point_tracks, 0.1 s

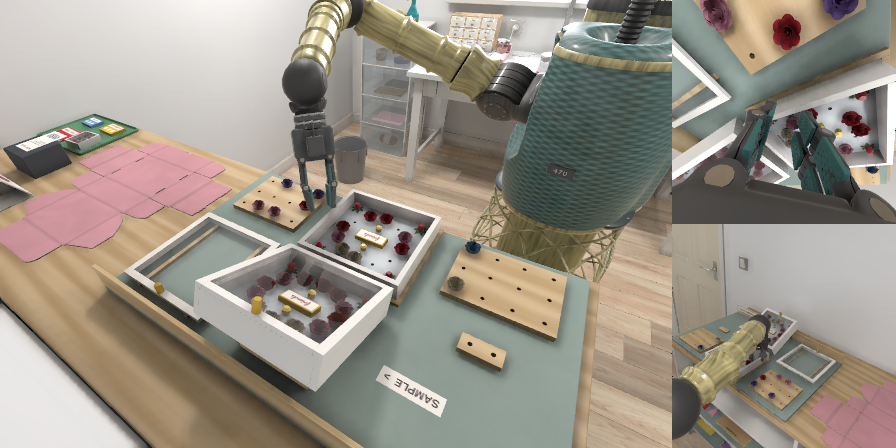R -33 -52 731, 12 96 26, 98 -16 14, 32. Base. Camera 528, -4 -77 -64
0: (311.7, 140.2, 0.700)
1: (307.2, 200.0, 0.728)
2: (331.3, 196.4, 0.735)
base: (0.000, 0.000, 0.000)

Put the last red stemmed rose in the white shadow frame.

0: (301.3, 135.3, 0.737)
1: (295.2, 192.3, 0.765)
2: (319.8, 189.7, 0.770)
